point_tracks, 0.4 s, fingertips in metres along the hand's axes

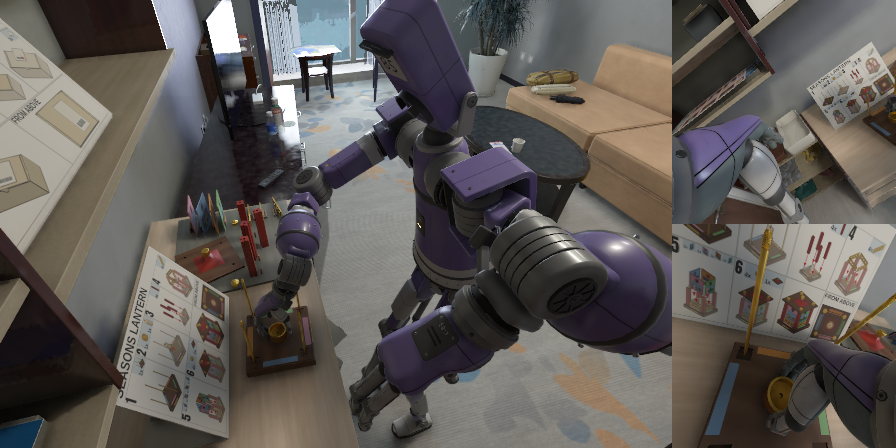R -161 292 981, 21 85 48, -95 7 30, 54, tips 14 11 125, 24 81 125, 6 81 125, -10 42 59. L 85 197 434, 4 77 63, 97 -17 15, 96, tips 15 12 123, 21 -106 124, 4 -106 125, -13 -107 122. Base. Camera 893, -4 -77 -63
0: (262.2, 296.9, 0.923)
1: (288.3, 330.1, 0.970)
2: (263.6, 329.6, 0.992)
3 thumb: (0.014, 0.011, 0.125)
4 index: (0.024, 0.081, 0.125)
5 middle: (0.006, 0.081, 0.125)
6 ring: (-0.010, 0.042, 0.059)
10: (415.2, 327.6, 0.358)
11: (449.6, 374.9, 0.442)
12: (358.8, 398.1, 0.425)
13 thumb: (0.015, 0.012, 0.123)
14 index: (0.021, -0.106, 0.124)
15 middle: (0.004, -0.106, 0.125)
16 ring: (-0.013, -0.107, 0.122)
base: (0.000, 0.000, 0.000)

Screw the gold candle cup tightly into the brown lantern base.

0: (257.7, 304.5, 0.904)
1: (287.1, 320.7, 0.993)
2: (264.3, 339.3, 0.969)
4 index: (0.024, 0.082, 0.125)
5 middle: (0.007, 0.083, 0.125)
6 ring: (-0.010, 0.041, 0.065)
10: (415.4, 327.5, 0.357)
11: (449.8, 374.9, 0.442)
12: (358.9, 398.1, 0.425)
